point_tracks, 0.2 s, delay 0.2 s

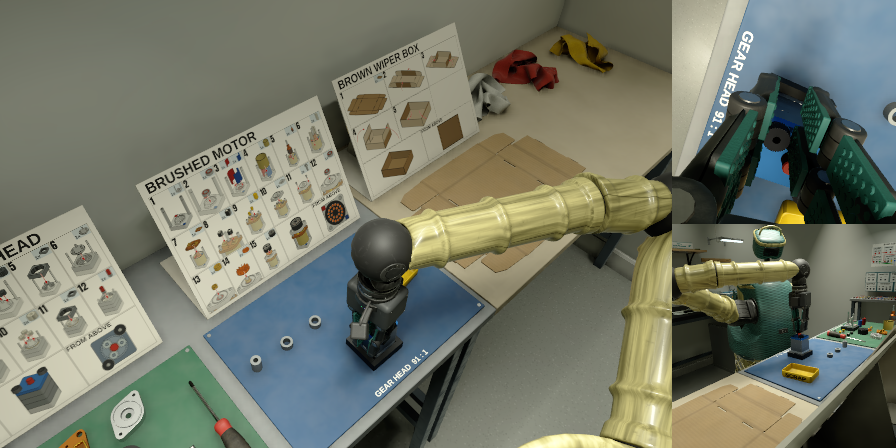R 61 190 878, -1 67 74, -76 -49 43, 19. Camera 890, 1 -67 -74
0: (375.8, 294.6, 0.789)
1: (379.9, 341.2, 0.870)
2: (361.9, 328.0, 0.887)

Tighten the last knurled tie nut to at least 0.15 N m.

0: (372.0, 288.1, 0.797)
1: (367.7, 336.5, 0.876)
2: (366.6, 320.0, 0.897)
